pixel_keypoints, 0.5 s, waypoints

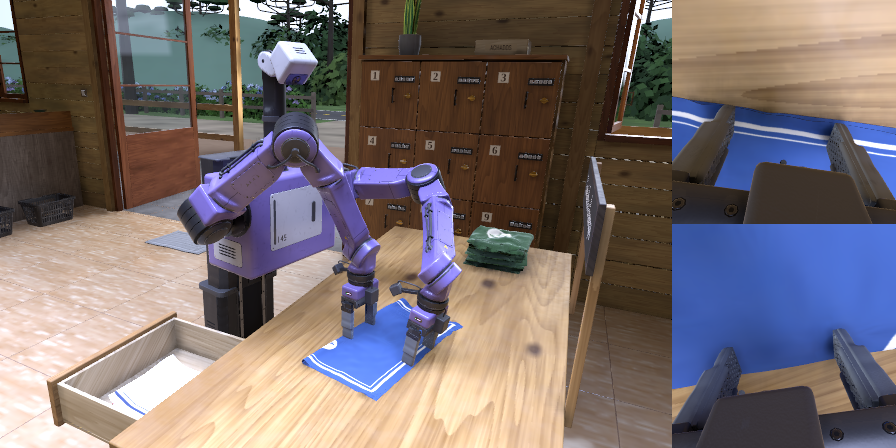R 60 263 1210, -1 96 28, -64 21 -74, 84. L 194 297 1103, -15 91 38, -64 21 -74, 84. Base. Camera 1414, 2 -96 -29

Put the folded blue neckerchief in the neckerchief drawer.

R523588501533643498511663504 L593625501571702505591678498 B500500500
